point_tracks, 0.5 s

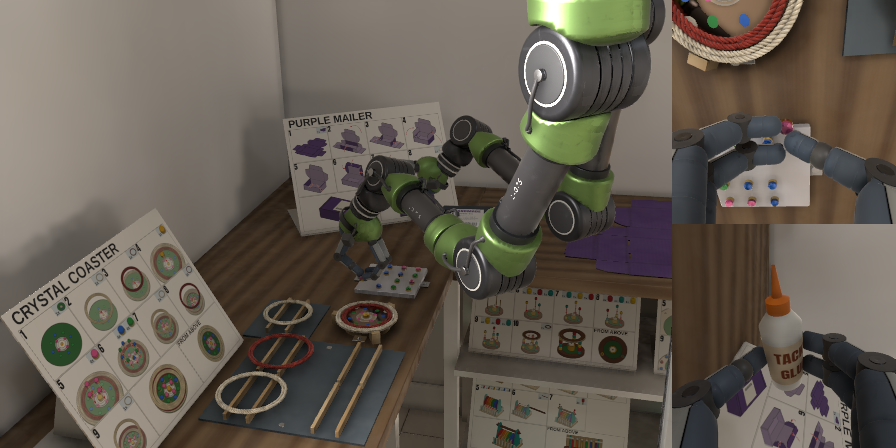R 107 -85 1829, -97 24 10, -26 -88 -40, 26, tips 0 -22 145, 12 21 146, -12 22 146. L 58 110 1635, 8 93 36, -89 -10 44, 0, tips 0 9 129, 12 -10 132, -12 -5 129. Base. Camera 1546, -5 -93 -38
0: (431.9, 173.6, 1.816)
1: (383.5, 195.3, 1.838)
2: (378.8, 177.4, 1.819)
3: (0.000, -0.022, 0.145)
4: (0.012, 0.021, 0.146)
5: (-0.012, 0.022, 0.146)
10: (359.1, 222.0, 1.591)
11: (358.7, 275.4, 1.639)
12: (367.5, 276.7, 1.630)
13: (0.000, 0.009, 0.129)
14: (0.012, -0.010, 0.132)
15: (-0.012, -0.005, 0.129)
base: (0.000, 0.000, 0.000)

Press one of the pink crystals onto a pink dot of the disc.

0: (431.9, 173.6, 1.816)
1: (382.7, 192.4, 1.835)
2: (379.5, 180.2, 1.822)
3: (0.000, -0.014, 0.143)
4: (0.012, 0.015, 0.144)
5: (-0.012, 0.015, 0.145)
10: (355.7, 239.8, 1.505)
11: (355.5, 295.8, 1.552)
12: (364.7, 297.2, 1.543)
13: (0.000, 0.006, 0.128)
14: (0.012, -0.005, 0.129)
